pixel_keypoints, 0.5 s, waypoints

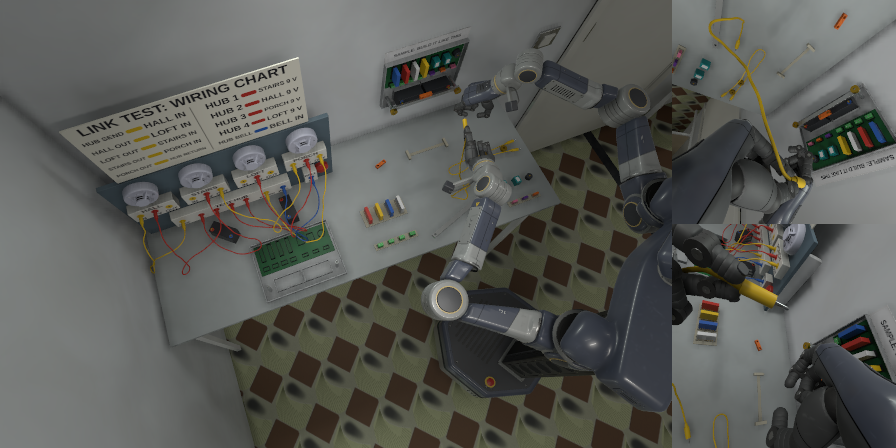R 422 -333 1303, 15 39 91, -96 -14 22, 13, tips 17 27 107, 17 67 108, 7 43 74, -10 40 66, -22 39 59. L 373 -259 1194, -14 -96 23, -27 -18 -95, 0, tips 14 -35 125, 17 -51 126, 7 -44 68, -10 -41 60, -21 -40 54. Base. Camera 1474, -3 -36 -93

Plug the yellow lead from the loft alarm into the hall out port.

R650330580647367573635360576t500500500i501500500m500500500r500500500l500500500 L630414507621353506621357506t501490498i501507498m500500500r500500501l501500500 B500500500
